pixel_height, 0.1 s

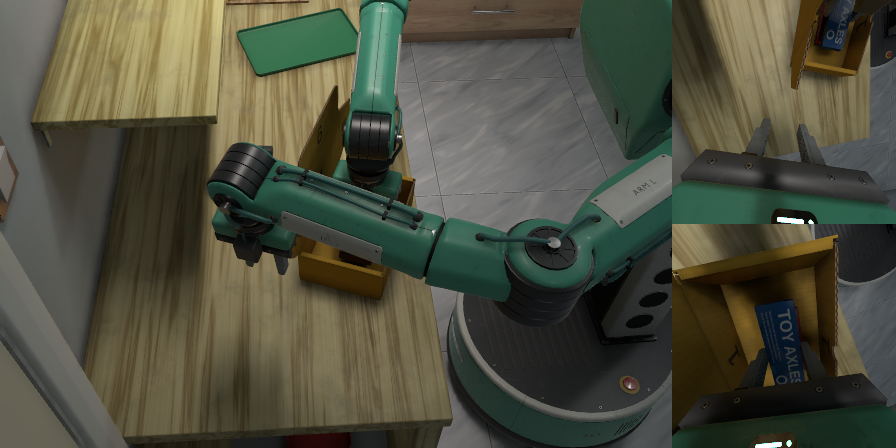R 56 986 804, 0 100 0, 95 0 -30, 48. L -100 852 615, 6 99 12, 95 -2 -31, 40. Base. Camera 1048, 0 78 63, 100 0 0

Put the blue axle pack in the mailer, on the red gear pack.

R364221057500500500514 L266260197500500500500 B500500500
